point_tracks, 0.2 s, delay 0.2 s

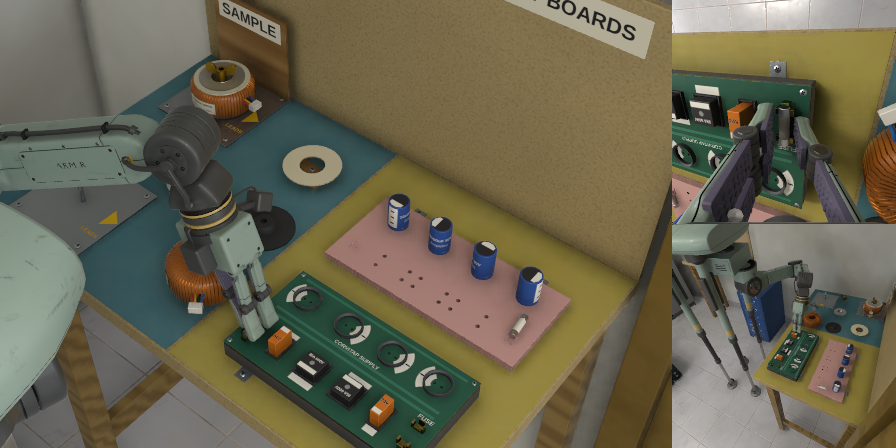R -103 113 1229, 26 81 52, -72 -19 66, 18. Base. Camera 1008, 0 -70 -71
0: (218.8, 236.3, 1.166)
1: (261.1, 319.0, 1.216)
2: (240.4, 311.3, 1.241)
base: (0.000, 0.000, 0.000)

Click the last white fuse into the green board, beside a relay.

0: (228.8, 223.1, 1.150)
1: (271.8, 307.7, 1.200)
2: (248.1, 299.2, 1.227)
